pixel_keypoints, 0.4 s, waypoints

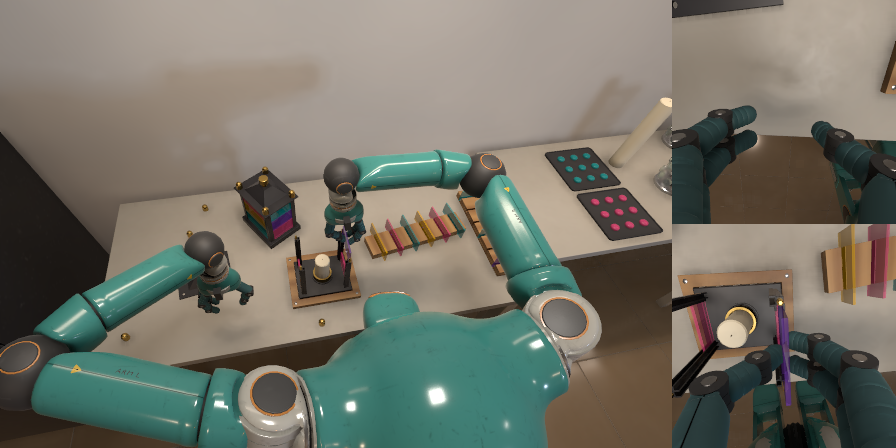R 25 34 928, 6 55 83, 98 -19 6, 0, tips 0 -7 144, 12 9 146, -12 9 146. L -258 189 883, -4 60 80, 98 -13 14, 46, tips 0 32 145, 12 -31 147, -12 -31 147. Base. Camera 953, 3 -59 -80

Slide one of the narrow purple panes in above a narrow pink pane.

R506476509503521506514517506t500526484i500478488m500478488 L382580500409612501377619499t500500500i500500500m500500500 B500500500
